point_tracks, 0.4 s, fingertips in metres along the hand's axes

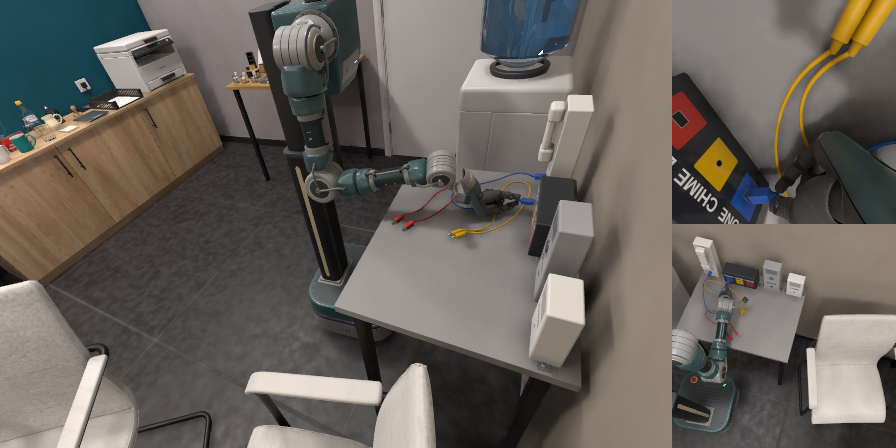R 463 -63 861, 99 -9 -5, 10 75 66, 0, tips 14 39 125, 16 58 126, 6 43 74, -10 40 66, -21 39 60. Base. Camera 624, -17 -75 -64
0: (466.0, 202.8, 0.867)
1: (513.8, 195.6, 0.854)
2: (511.9, 201.7, 0.867)
3 thumb: (0.014, 0.039, 0.125)
4 index: (0.016, 0.058, 0.126)
5 middle: (0.006, 0.043, 0.074)
6 ring: (-0.010, 0.040, 0.066)
7 little: (-0.021, 0.039, 0.060)
base: (0.000, 0.000, 0.000)

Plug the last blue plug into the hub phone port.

0: (469.4, 203.0, 0.860)
1: (517.7, 195.7, 0.847)
2: (515.7, 202.0, 0.861)
3 thumb: (0.018, 0.063, 0.115)
4 index: (0.020, 0.035, 0.116)
5 middle: (0.006, 0.043, 0.071)
6 ring: (-0.010, 0.040, 0.063)
7 little: (-0.021, 0.039, 0.057)
